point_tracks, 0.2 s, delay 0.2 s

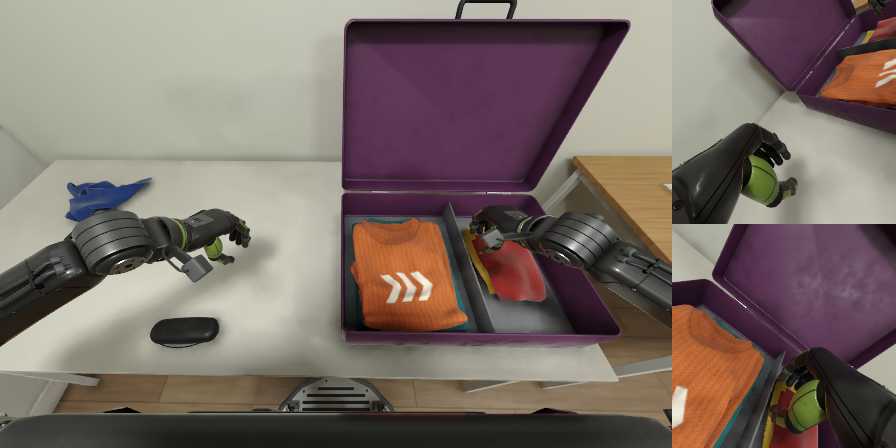R 333 36 586, 1 52 85, 0 -85 52, 35, tips 15 22 124, 21 72 125, 4 72 125, -13 72 122, -27 74 109. L -208 54 525, 5 55 84, -42 77 -48, 26, tips 15 -26 124, 21 -67 125, 4 -67 125, -12 -68 122, -27 -70 109. Base. Head 0 52. Camera 675, 0 -62 -79
0: (507.8, 209.0, 0.484)
1: (482.0, 249.1, 0.572)
2: (475.0, 228.2, 0.600)
3: (0.015, 0.022, 0.124)
4: (0.021, 0.072, 0.125)
5: (0.004, 0.072, 0.125)
6: (-0.013, 0.072, 0.122)
7: (-0.027, 0.074, 0.109)
10: (207.9, 216.3, 0.424)
11: (228.1, 258.4, 0.514)
12: (241.6, 240.3, 0.536)
13: (0.015, -0.026, 0.124)
14: (0.021, -0.067, 0.125)
15: (0.004, -0.067, 0.125)
16: (-0.012, -0.068, 0.122)
17: (-0.027, -0.070, 0.109)
base: (0.000, 0.000, 0.000)
head: (0.001, 0.906)

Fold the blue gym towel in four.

0: (507.6, 208.9, 0.484)
1: (481.9, 249.1, 0.572)
2: (474.9, 228.2, 0.600)
3: (0.015, 0.021, 0.124)
6: (-0.012, 0.072, 0.121)
10: (207.8, 216.3, 0.425)
11: (228.1, 258.4, 0.514)
12: (241.6, 240.3, 0.536)
13: (0.015, -0.026, 0.125)
17: (-0.028, -0.069, 0.109)
base: (0.004, 0.098, 0.004)
head: (-0.001, 0.907)
